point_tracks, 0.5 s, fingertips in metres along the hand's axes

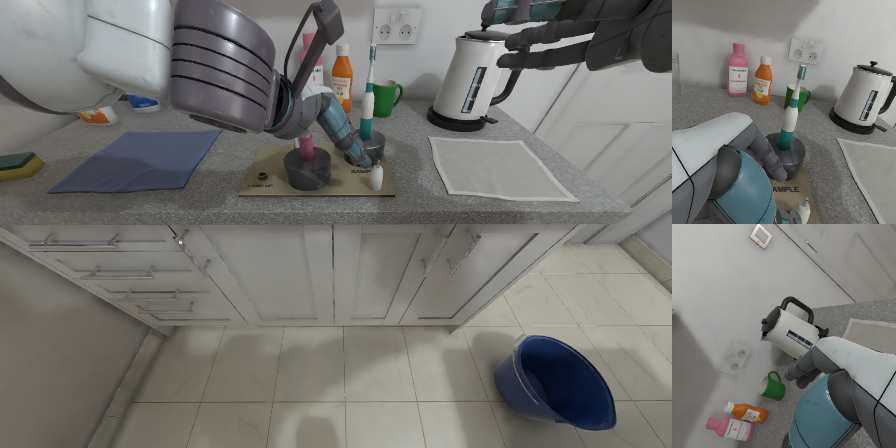R 227 -251 293, -73 -37 58, 68 -26 69, 119, tips 21 -14 152, 30 130 154, 6 130 155. L 42 -136 412, 66 43 62, 15 73 -67, 23, tips 21 -28 153, 22 -88 155, 9 -54 93. Base. Camera 307, 0 -68 -73
0: (648.3, 17.8, 0.224)
1: (498.7, 11.0, 0.246)
2: (514.6, 46.8, 0.341)
3 thumb: (0.021, -0.014, 0.152)
4 index: (0.030, 0.130, 0.154)
5 middle: (0.006, 0.130, 0.155)
10: (310.4, 98.5, 0.338)
11: (360.4, 155.2, 0.398)
12: (355.4, 143.3, 0.426)
13 thumb: (0.021, -0.028, 0.153)
14 index: (0.022, -0.088, 0.155)
15 middle: (0.009, -0.054, 0.093)
base: (0.000, 0.000, 0.000)

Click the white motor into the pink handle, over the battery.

0: (648.7, 17.7, 0.224)
1: (499.0, 10.8, 0.245)
2: (514.8, 46.7, 0.341)
10: (327.7, 114.3, 0.358)
11: (372.7, 165.9, 0.418)
12: (367.2, 154.0, 0.446)
13 thumb: (0.021, -0.027, 0.153)
15 middle: (0.009, -0.054, 0.092)
